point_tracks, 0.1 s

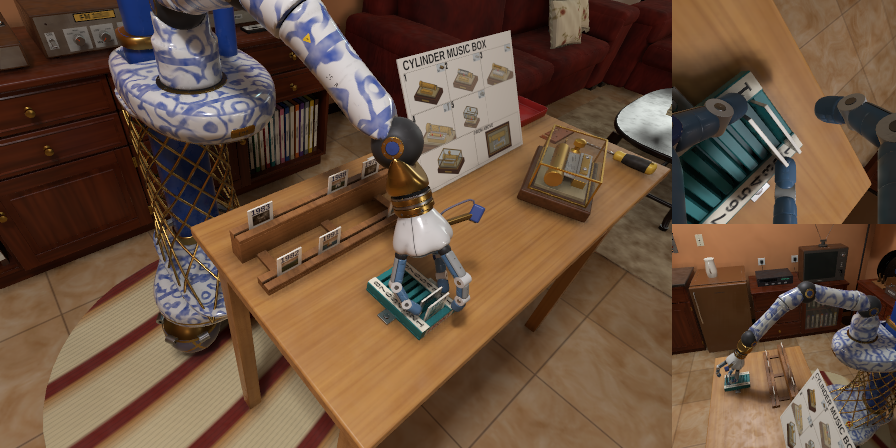R 162 117 626, 30 92 26, -40 37 -84, 58, tips 0 -38 146, 29 17 146, -33 20 147. Base. Camera 555, 7 -74 -67
0: (418.9, 227.5, 0.595)
1: (442.0, 284.6, 0.659)
2: (432.9, 310.5, 0.594)
3: (0.000, -0.038, 0.146)
4: (0.029, 0.017, 0.146)
5: (-0.033, 0.020, 0.147)
base: (0.000, 0.000, 0.000)

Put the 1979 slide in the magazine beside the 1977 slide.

0: (418.8, 227.6, 0.595)
1: (442.2, 284.1, 0.660)
2: (432.6, 311.2, 0.592)
3: (0.000, -0.040, 0.146)
4: (0.033, 0.019, 0.146)
